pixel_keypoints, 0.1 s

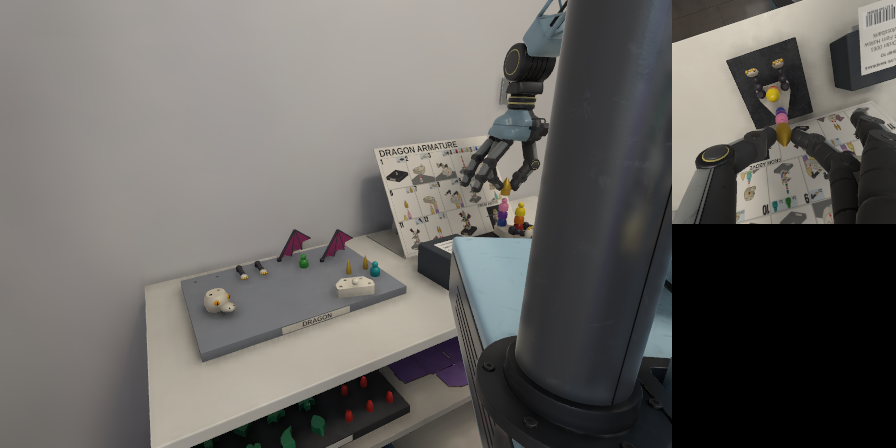R 433 -106 930, -3 94 33, -99 2 -14, 16, tips 0 -21 175, 30 95 176, 0 18 177, -30 95 176. Camera 409, -4 -94 -34

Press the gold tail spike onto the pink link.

R676371504672442503664442505t500531485i500501499m500456474r500502499
